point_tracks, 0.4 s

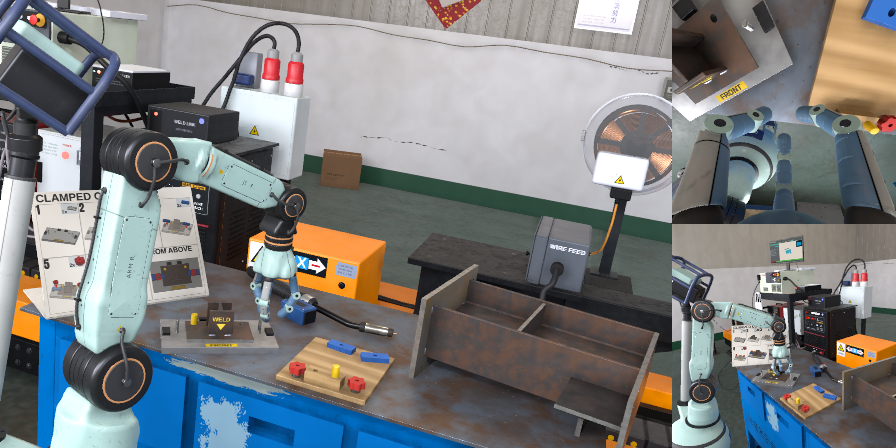R -143 190 1540, -13 95 28, 73 29 -63, 33, tips 0 -24 147, 21 12 147, -21 12 146. Base. Camera 1624, 13 -96 -26
0: (275.3, 258.8, 1.507)
1: (261.2, 306.3, 1.557)
2: (277.5, 315.1, 1.523)
3: (0.000, -0.024, 0.147)
4: (0.021, 0.012, 0.147)
5: (-0.021, 0.012, 0.146)
base: (0.000, 0.000, 0.000)

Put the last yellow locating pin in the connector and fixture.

0: (313.6, 271.6, 1.463)
1: (300.8, 319.9, 1.517)
2: (313.0, 330.4, 1.473)
3: (0.000, -0.025, 0.147)
